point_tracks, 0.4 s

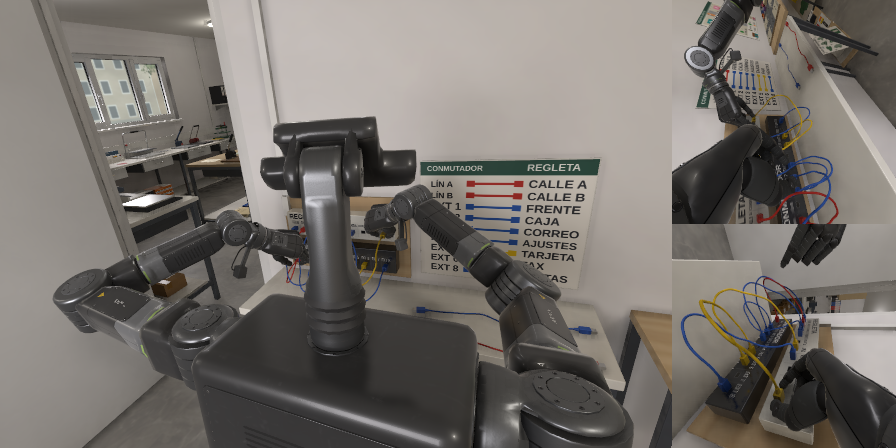R 138 31 1014, 28 39 88, -94 -6 33, 9, tips 17 30 124, 15 64 125, 7 44 66, -10 42 59, -22 41 53. L -113 107 949, 12 47 87, -99 7 9, 9, tips 15 -30 124, 15 -64 126, 6 -44 74, -10 -41 65, -21 -39 59. Base. Camera 1456, -10 -93 -36
0: (373.9, 217.0, 0.909)
1: (386.2, 233.8, 1.009)
2: (376.6, 233.2, 1.019)
3: (0.017, 0.030, 0.124)
4: (0.015, 0.064, 0.125)
5: (0.007, 0.044, 0.066)
6: (-0.010, 0.042, 0.059)
7: (-0.022, 0.041, 0.053)
10: (283.7, 243.3, 0.844)
11: (289.3, 261.8, 0.950)
12: (299.5, 261.2, 0.948)
13: (0.015, -0.030, 0.124)
14: (0.015, -0.064, 0.126)
15: (0.006, -0.044, 0.074)
16: (-0.010, -0.041, 0.065)
17: (-0.021, -0.039, 0.059)
base: (0.000, 0.000, 0.000)

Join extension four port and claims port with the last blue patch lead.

0: (373.7, 216.4, 0.907)
1: (386.6, 233.3, 1.006)
2: (375.9, 232.6, 1.017)
3: (0.015, 0.027, 0.124)
4: (0.015, 0.066, 0.125)
5: (0.006, 0.043, 0.072)
6: (-0.010, 0.041, 0.065)
7: (-0.021, 0.040, 0.059)
10: (283.9, 243.3, 0.845)
11: (288.7, 261.9, 0.951)
12: (300.3, 261.2, 0.948)
13: (0.015, -0.027, 0.124)
14: (0.015, -0.067, 0.126)
16: (-0.010, -0.041, 0.066)
